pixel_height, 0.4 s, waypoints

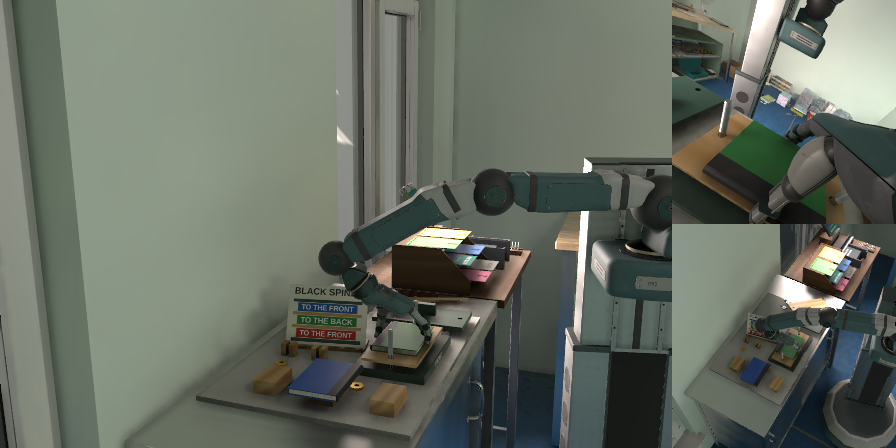R 140 599 1495, 17 96 23, 92 -8 -38, 96, tips 14 -11 123, 21 104 125, 4 104 126. Base. Camera 667, 0 22 97, 100 2 0

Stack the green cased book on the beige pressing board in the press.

R402334068t501492495i500509495m500509496 B500500500
